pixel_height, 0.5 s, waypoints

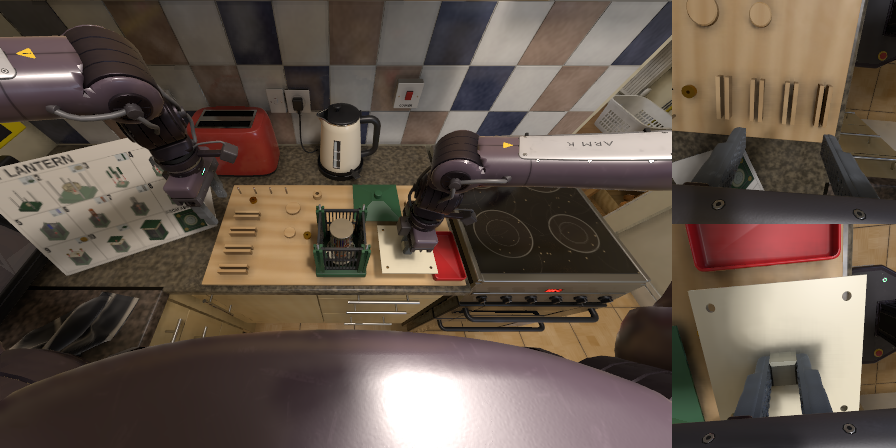R 186 524 268, 0 100 0, -1 0 -100, 21. L -271 405 307, 0 100 0, 0 0 -100, 66. Base. Head 0 57. Camera 629, 0 84 54, 100 0 0

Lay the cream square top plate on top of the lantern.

R404220215501500500490 L215205223500500499500 B500500500 E501500
